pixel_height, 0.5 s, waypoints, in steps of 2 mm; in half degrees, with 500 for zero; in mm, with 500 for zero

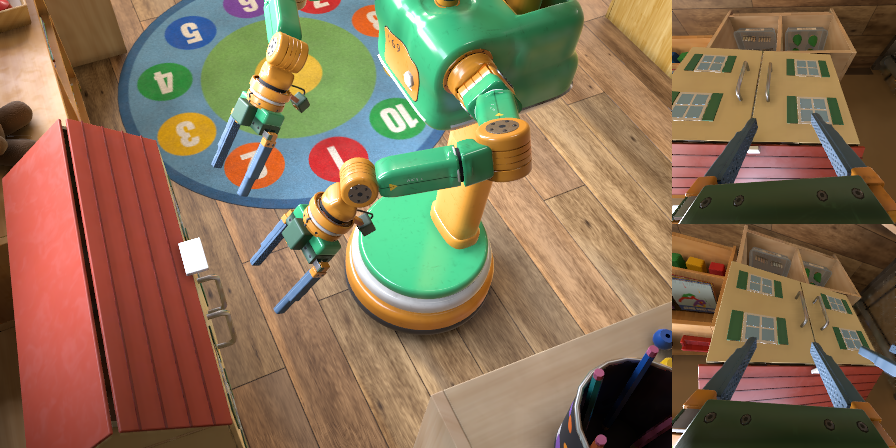R -176 878 712, -44 77 -46, 58 -15 -80, 80. L -98 885 506, -58 78 -24, 45 6 -89, 80. Camera 1686, 0 82 57, 100 0 0

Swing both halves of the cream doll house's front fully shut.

done
